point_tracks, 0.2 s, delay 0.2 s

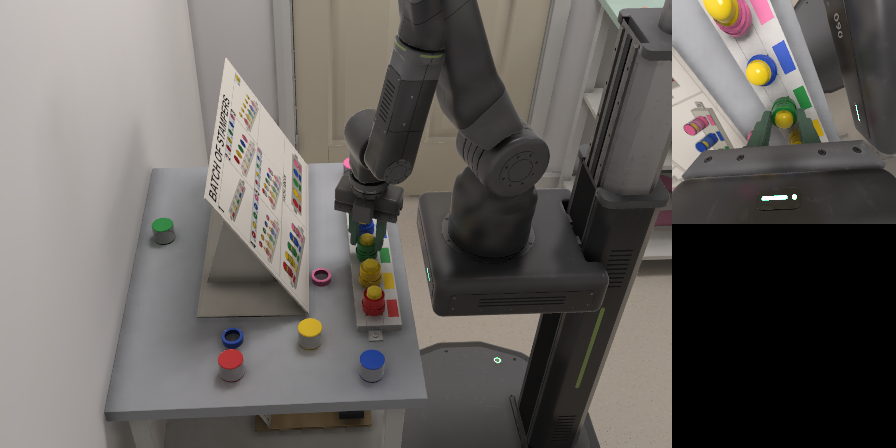R 56 29 1421, -1 75 66, 95 22 -23, 35. Base. Camera 1013, 0 -75 -66
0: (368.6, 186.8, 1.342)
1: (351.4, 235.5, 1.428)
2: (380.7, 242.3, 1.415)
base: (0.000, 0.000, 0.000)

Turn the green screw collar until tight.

0: (368.4, 187.7, 1.342)
1: (361.3, 231.2, 1.439)
2: (371.3, 248.5, 1.404)
